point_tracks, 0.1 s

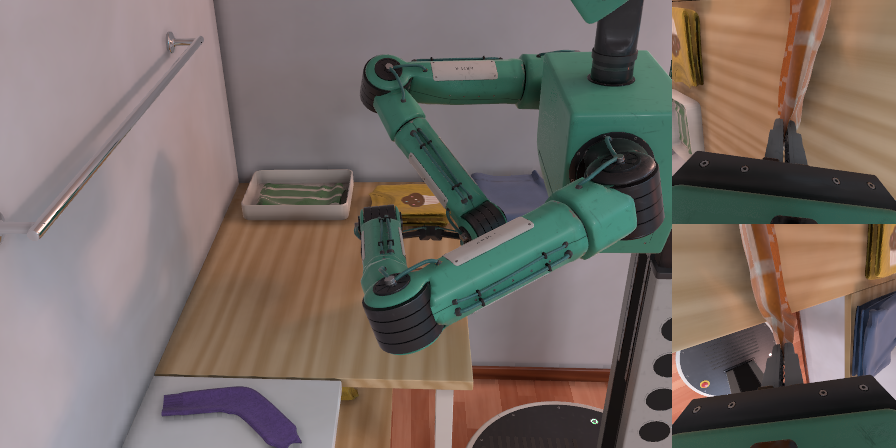R 300 100 1569, 10 47 88, 6 -88 47, 3. L 107 99 1592, 10 48 87, -6 88 -47, 4. Base. Camera 1807, -6 -86 -51
0: (478.3, 244.6, 1.463)
1: (474.3, 274.2, 1.563)
2: (474.0, 264.4, 1.574)
10: (381.4, 243.5, 1.488)
11: (383.6, 273.2, 1.587)
12: (383.9, 263.4, 1.598)
base: (0.000, 0.000, 0.000)

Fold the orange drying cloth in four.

0: (478.6, 257.3, 1.454)
1: (474.4, 284.2, 1.557)
2: (474.2, 275.0, 1.566)
10: (381.2, 256.4, 1.477)
11: (383.4, 282.9, 1.580)
12: (383.7, 274.0, 1.589)
